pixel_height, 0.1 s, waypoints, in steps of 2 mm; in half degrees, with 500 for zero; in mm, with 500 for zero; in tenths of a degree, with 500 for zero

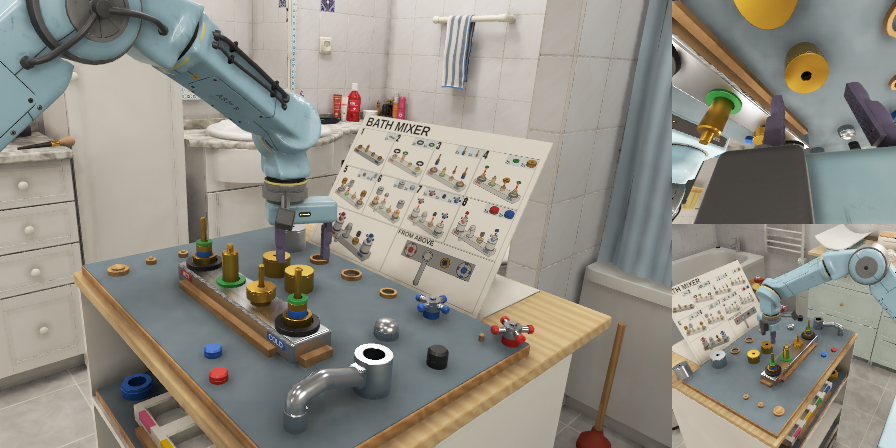R -68 295 761, 0 100 0, 95 0 31, 60. Base. Camera 1179, 1 30 95, 100 -4 0

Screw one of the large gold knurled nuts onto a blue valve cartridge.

R283254441500495500500 B501500500
